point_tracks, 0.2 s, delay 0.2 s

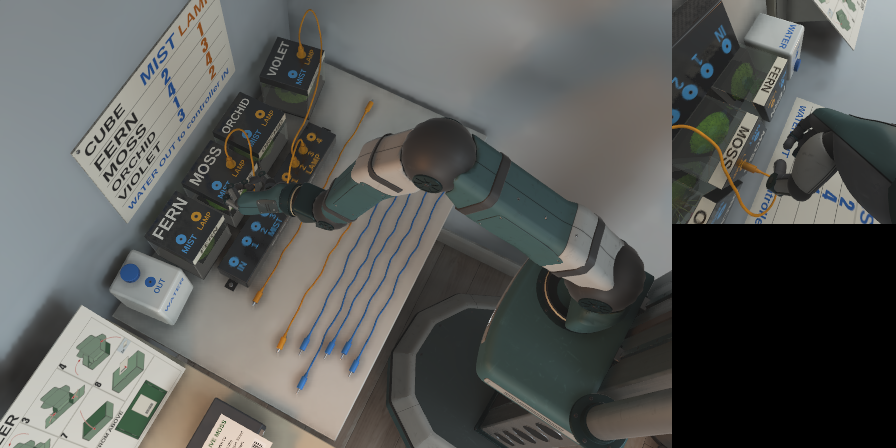R -192 -91 1290, -43 -58 69, -89 40 -21, 10, tips 17 29 106, 18 65 107, 6 43 73. Base. Camera 1361, 2 -37 -93
0: (261.9, 211.9, 1.207)
1: (248.4, 175.8, 1.294)
2: (234.9, 181.5, 1.287)
3: (0.017, 0.029, 0.106)
4: (0.018, 0.065, 0.107)
5: (0.006, 0.043, 0.073)
base: (0.000, 0.000, 0.000)

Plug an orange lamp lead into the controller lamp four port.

0: (299.3, 203.8, 1.194)
1: (289.0, 169.5, 1.287)
2: (274.0, 174.3, 1.281)
3: (0.017, 0.028, 0.106)
4: (0.017, 0.066, 0.107)
